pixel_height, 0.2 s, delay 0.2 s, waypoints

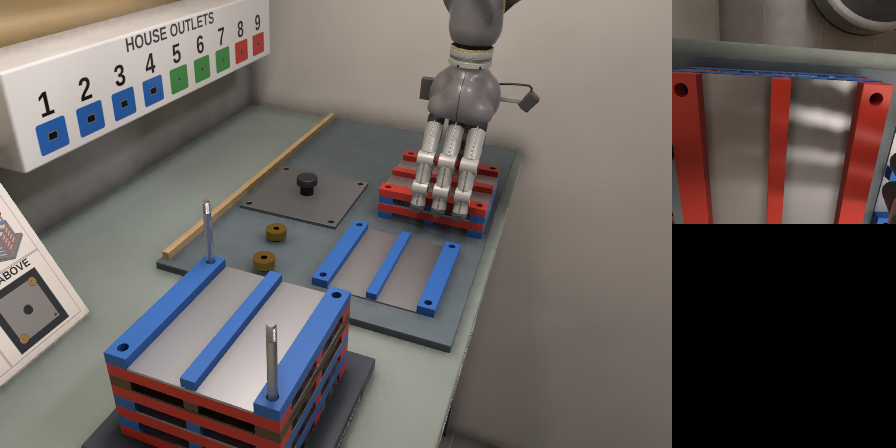R 197 397 819, 0 100 -2, -35 -2 -94, 152, tips 0 -101 171, 30 99 173, 0 99 173, -30 99 174. Base. Camera 462, 2 51 86, 100 -4 0

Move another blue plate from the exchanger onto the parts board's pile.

R448155113501500500500t500500500i500500500m500501500r500500500 B500500499
